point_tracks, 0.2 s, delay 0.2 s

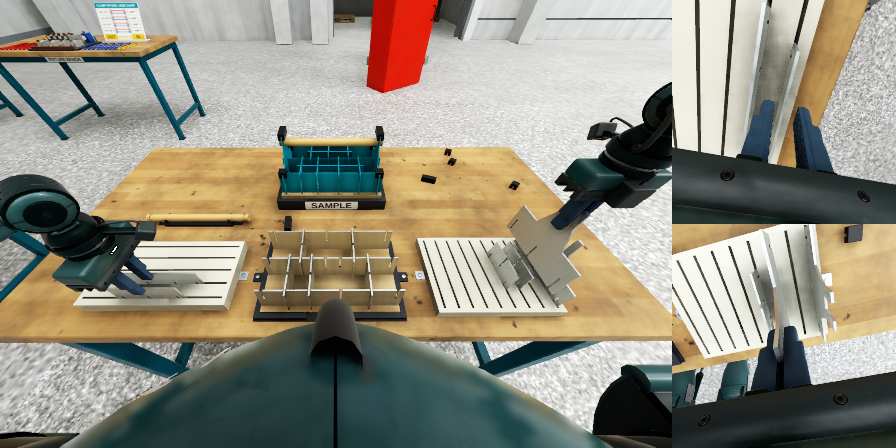R 418 -4 425, 0 67 75, 100 0 0, 3. L -381 113 451, 0 67 74, 0 74 -67, 20. Base. Head 0 48. Camera 509, 0 -67 -74
0: (623.3, 165.2, 0.336)
1: (556.7, 220.9, 0.425)
2: (569.1, 220.9, 0.425)
10: (91.2, 244.1, 0.362)
11: (133.5, 291.0, 0.438)
12: (145.1, 272.1, 0.465)
base: (0.000, 0.000, 0.000)
head: (-0.001, 0.837)

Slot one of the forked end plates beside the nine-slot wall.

0: (570.5, 153.4, 0.321)
1: (513.8, 213.8, 0.411)
2: (525.2, 213.7, 0.411)
10: (91.1, 244.1, 0.362)
11: (133.4, 290.9, 0.438)
12: (145.1, 272.0, 0.465)
